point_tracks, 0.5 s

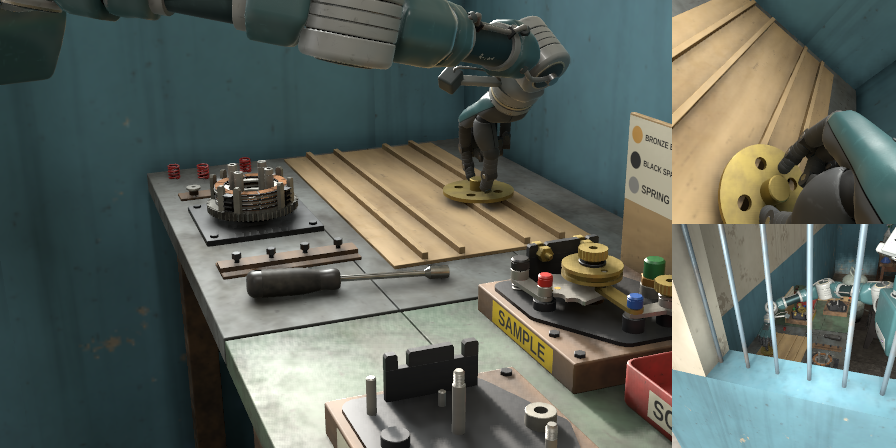R 200 -66 1329, 2 92 39, -30 -37 88, 19, tips 15 23 124, 15 71 125, 7 44 74, -10 40 66, -21 39 60. Base. Camera 411, -3 -94 -33
0: (480.8, 93.0, 1.282)
1: (483.4, 180.9, 1.311)
2: (471.4, 171.9, 1.346)
3: (0.015, 0.023, 0.124)
4: (0.015, 0.071, 0.125)
5: (0.007, 0.044, 0.074)
6: (-0.010, 0.040, 0.066)
7: (-0.021, 0.039, 0.060)
base: (0.000, 0.000, 0.000)

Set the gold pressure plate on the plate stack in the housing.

0: (480.8, 93.1, 1.282)
1: (481.9, 179.8, 1.316)
2: (472.8, 173.0, 1.341)
3: (0.015, 0.030, 0.124)
4: (0.015, 0.064, 0.125)
6: (-0.010, 0.041, 0.066)
